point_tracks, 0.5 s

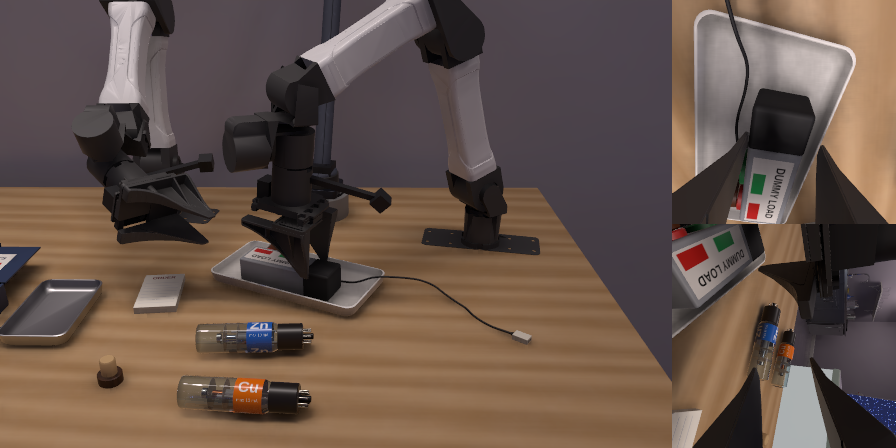R -188 3 914, 69 58 -44, 31 -78 -54, 44. L -32 56 941, -8 90 43, -43 36 -83, 60. Camera 1299, -1 -91 -42
0: (155.4, 179.1, 0.967)
1: (198.8, 242.2, 0.932)
2: (207.6, 207.0, 0.897)
10: (318.7, 185.4, 0.889)
11: (300.6, 272.5, 0.908)
12: (325.5, 250.0, 0.974)

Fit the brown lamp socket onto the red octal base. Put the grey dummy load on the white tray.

0: (155.5, 178.9, 0.967)
1: (198.8, 242.2, 0.932)
2: (207.6, 207.0, 0.896)
10: (319.3, 144.2, 0.865)
11: (301.2, 234.5, 0.884)
12: (326.6, 213.9, 0.950)
